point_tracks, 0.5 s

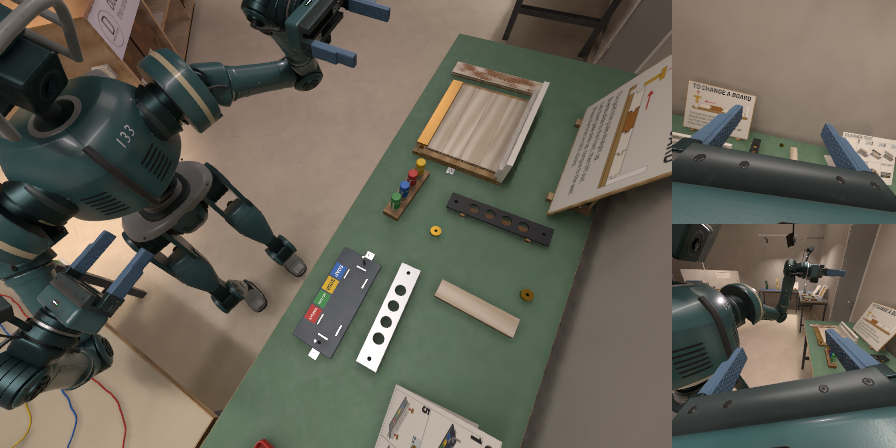R -344 38 493, 43 -81 39, 84 21 -49, 110. L 49 -306 494, 87 43 -24, -49 81 -32, 110. Base. Camera 1663, -13 -42 -90
0: (64.2, 315.9, 0.446)
1: (103.5, 237.3, 0.525)
2: (143.7, 257.7, 0.461)
10: (302.8, 14.8, 0.523)
11: (346.2, 59.8, 0.473)
12: (383.0, 10.5, 0.515)
base: (0.000, 0.000, 0.000)

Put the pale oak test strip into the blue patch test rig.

0: (64.2, 315.9, 0.446)
1: (103.4, 237.2, 0.525)
2: (143.7, 257.6, 0.460)
10: (302.8, 14.6, 0.523)
11: (346.3, 59.6, 0.473)
12: (383.0, 10.4, 0.514)
base: (0.012, 0.030, -0.083)
